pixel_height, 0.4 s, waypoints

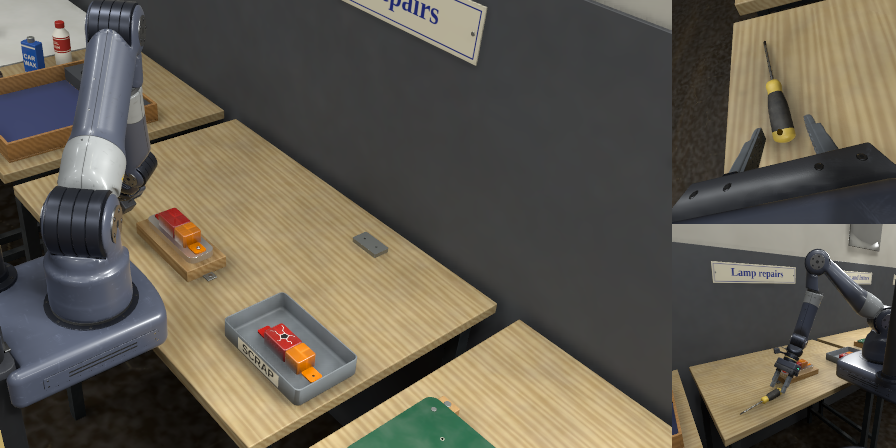R -451 1099 1562, -45 81 38, 65 0 76, 58. Base. Camera 1136, 4 57 82, 100 -8 0

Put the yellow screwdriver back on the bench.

R106181127 B500500500
